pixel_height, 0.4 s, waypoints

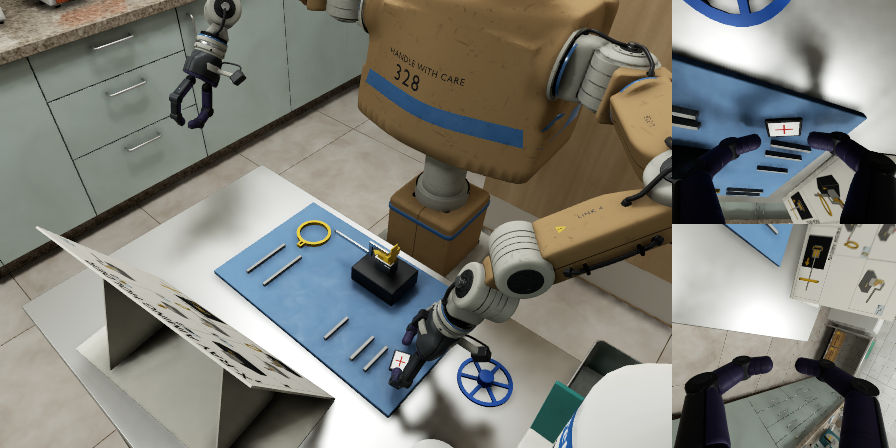R -298 551 857, -34 75 -57, -27 -66 -70, 22, tips 0 -20 130, 0 19 131. L 102 744 459, -40 91 14, -34 -1 -94, 47, tips 0 32 130, 0 -32 131. Base. Camera 768, 0 69 73, 100 0 0

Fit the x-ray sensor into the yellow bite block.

R185126218500500500501t500500500i500500500 L397362013500499499501t500500500i500499500 B500500500
